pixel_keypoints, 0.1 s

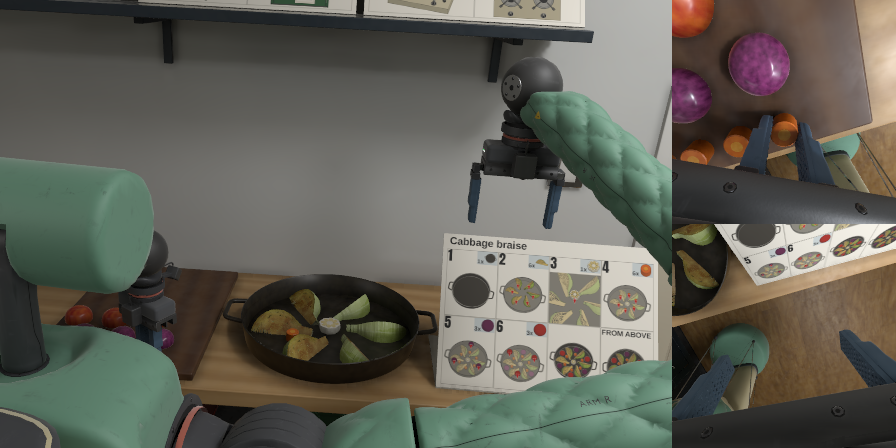R 282 -11 976, -5 93 36, 99 8 -6, 110. L -360 245 1164, -5 93 36, 81 25 -53, 25. Camera 705, 5 -93 -36

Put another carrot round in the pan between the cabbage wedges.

R684380499 L317582498327670501315661497
